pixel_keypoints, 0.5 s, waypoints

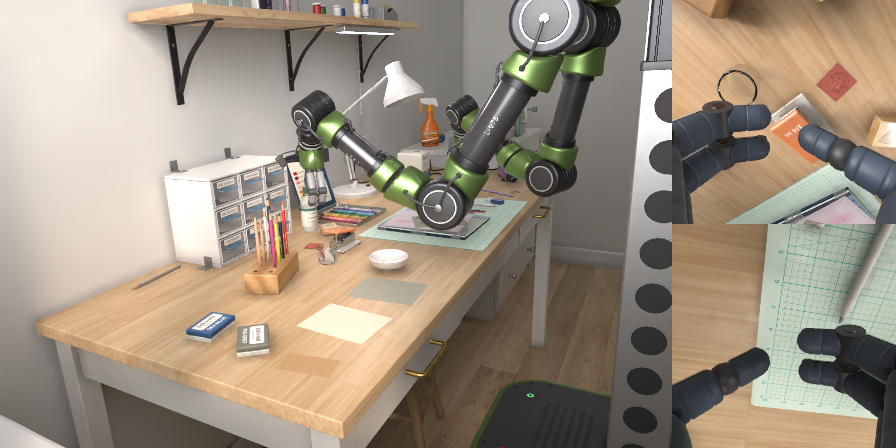R 415 -151 1749, 5 96 28, -29 29 -91, 17, tips 0 -18 130, 12 17 131, -12 16 131. L -52 -48 1293, 6 96 28, -23 -26 94, 17, tips 0 18 130, 12 -17 131, -12 -16 130. Base. Camera 1188, -6 -96 -28

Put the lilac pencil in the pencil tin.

R655382528657434524650437532t500500500i500500500m500501500 L474396500476465503479472497t500500500i500500500m500500500 B500500500
